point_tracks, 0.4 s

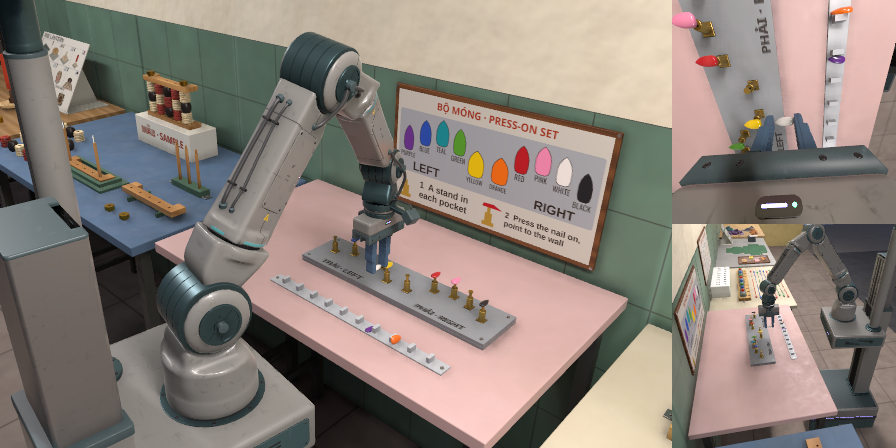R 87 84 1334, -1 89 45, -70 32 -64, 28. Base. Camera 1581, 1 -89 -45
0: (378.5, 211.7, 1.280)
1: (383.6, 258.9, 1.350)
2: (368.6, 266.9, 1.319)
base: (0.000, 0.000, 0.000)

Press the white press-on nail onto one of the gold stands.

0: (427.0, 215.7, 1.254)
1: (425.8, 265.9, 1.315)
2: (419.8, 269.4, 1.302)
